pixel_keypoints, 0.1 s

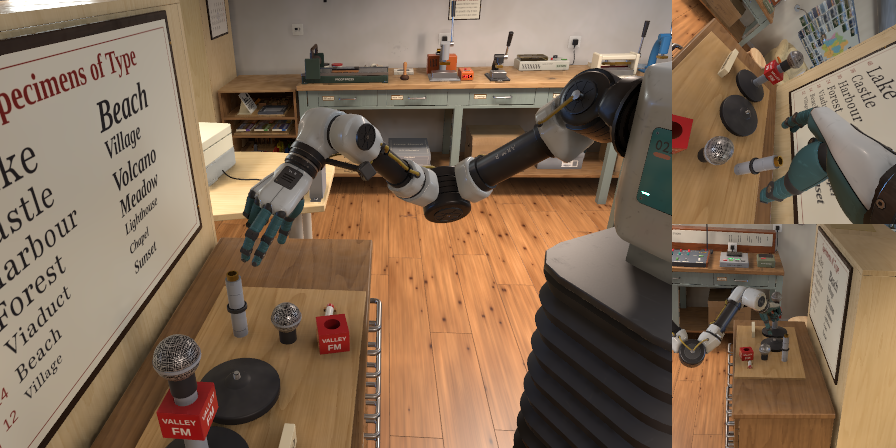R -114 37 845, -36 85 37, -34 25 -90, 94, tips 15 -7 124, 24 100 126, 6 103 125, -10 40 65, -21 39 59. Base. Camera 597, -3 -89 -45

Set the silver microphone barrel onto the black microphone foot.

R445438498441519496410548506t500505500i500498499m500495500r500500500l500500501 B500500500
